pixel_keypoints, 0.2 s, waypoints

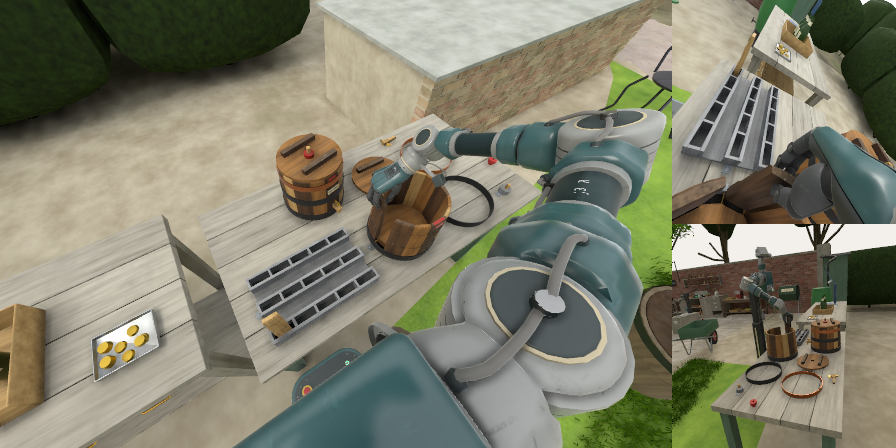R 142 -66 752, -1 54 84, -97 20 -15, 9, tips 14 33 124, 24 57 126, 6 58 125, -10 42 56, -22 41 51. Base. Head -31 58. Camera 835, 0 -53 -85

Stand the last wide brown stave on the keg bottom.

R554428518548467515543469517t503523491i497487495m500489495r500499500l500500500 B500500500
